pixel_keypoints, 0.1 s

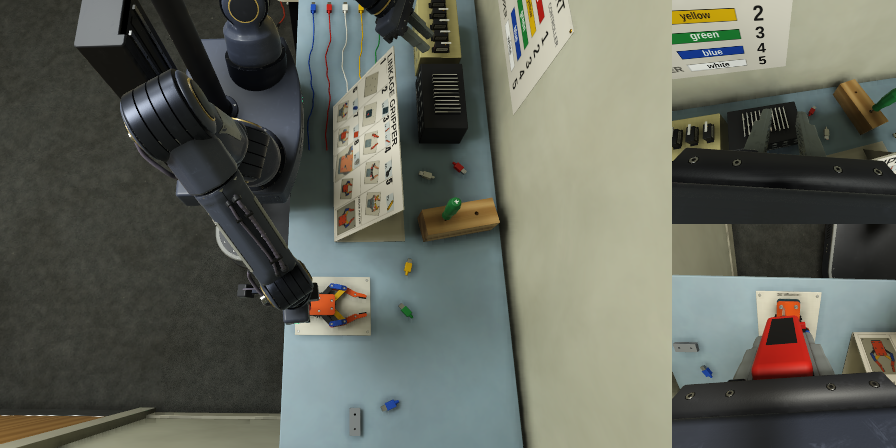R -77 164 912, 2 30 96, -10 -95 30, 42. L 201 -415 955, 77 39 51, -28 92 -28, 28. Base. Camera 1917, -1 -30 -96

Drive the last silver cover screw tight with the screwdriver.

R457604503465633504463597501 L550173500 B500500500
